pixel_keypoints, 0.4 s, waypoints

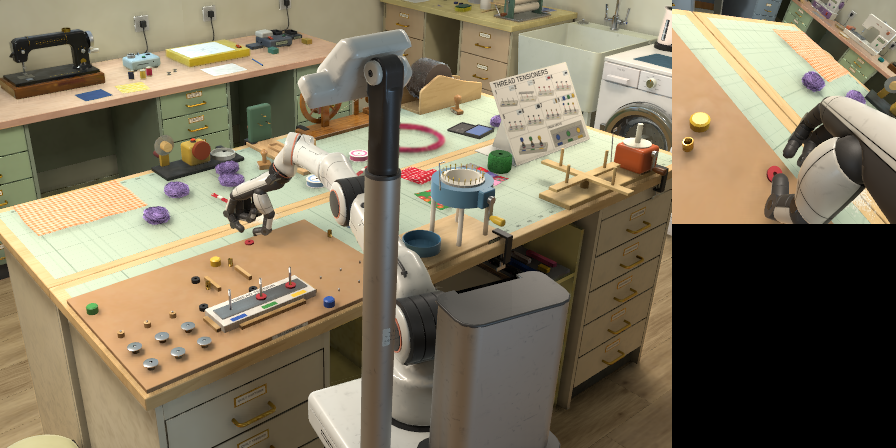R -240 28 2172, -5 94 35, -89 -20 41, 14, tips 25 42 154, 25 92 156, 9 62 105, -14 57 94, -30 55 84. Base. Camera 1042, 0 -89 -45

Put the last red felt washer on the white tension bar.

R414466506419530505407525507t500500500i500500501m500500500r500500500l500500500 B500500500
